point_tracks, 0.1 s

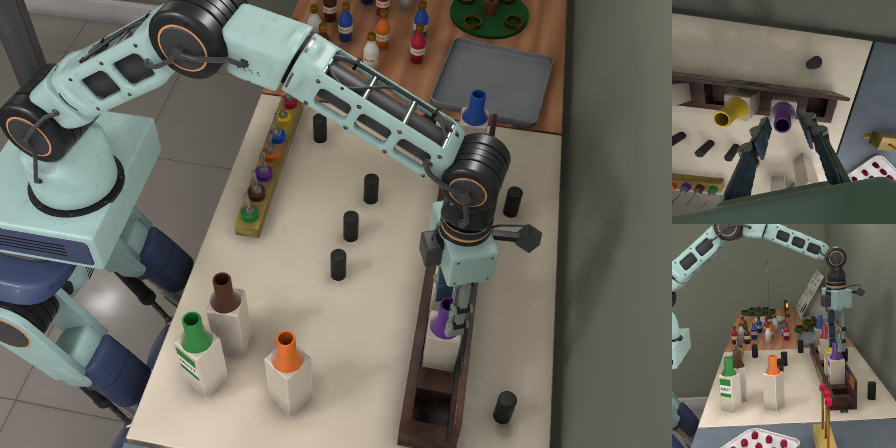R 160 117 1125, 0 63 78, 18 77 -62, 48. Base. Camera 1903, 0 -63 -77
0: (458.5, 255.1, 1.032)
1: (442.2, 286.2, 1.146)
2: (455.2, 326.4, 1.104)
base: (0.000, 0.000, 0.000)

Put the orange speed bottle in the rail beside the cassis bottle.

0: (458.9, 250.6, 1.024)
1: (442.5, 282.4, 1.139)
2: (455.6, 322.7, 1.097)
